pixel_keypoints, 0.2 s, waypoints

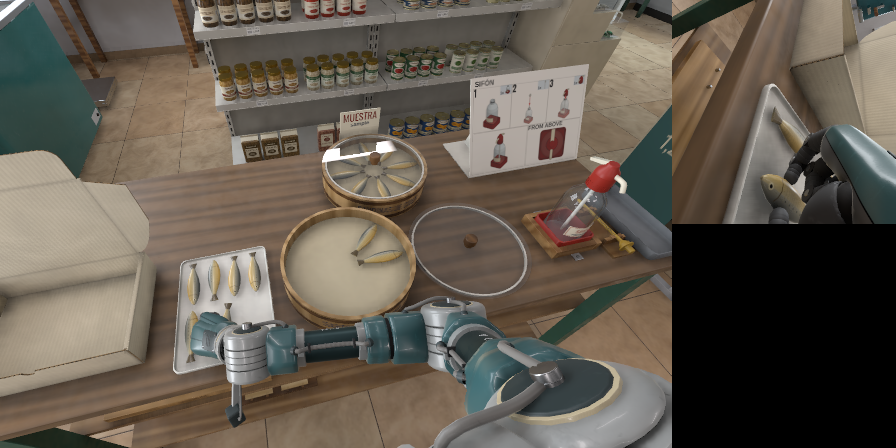R -236 238 696, 2 15 99, -100 -5 3, 13, tips 18 27 107, 18 65 108, 7 44 65, -10 42 58, -22 41 52. Base. Camera 1497, 0 -65 -76

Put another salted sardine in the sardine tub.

R361674459391656467381656466t500502499i500496499m500500500r500501499l501500500 B500500500
